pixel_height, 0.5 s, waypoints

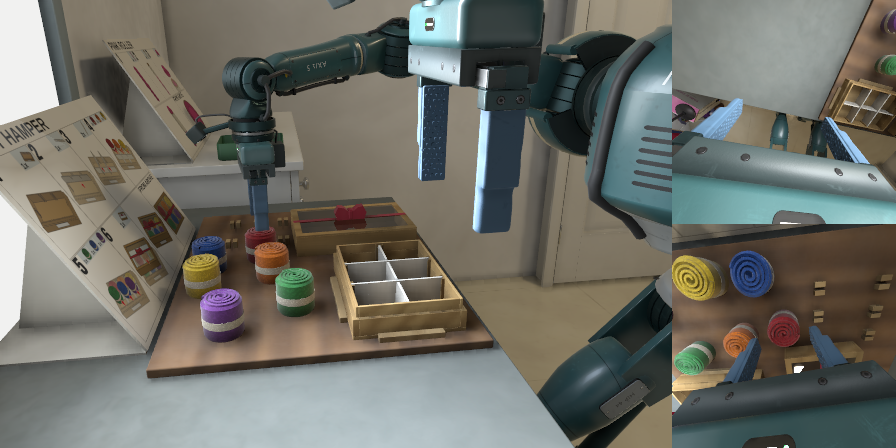R -129 269 785, -1 100 -1, -25 1 97, 68. L 83 103 355, 0 100 0, -13 0 99, 110. Base. Camera 357, -1 34 94, 100 3 0

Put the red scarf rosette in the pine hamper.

R259228064500500500475 L457184254 B499500500
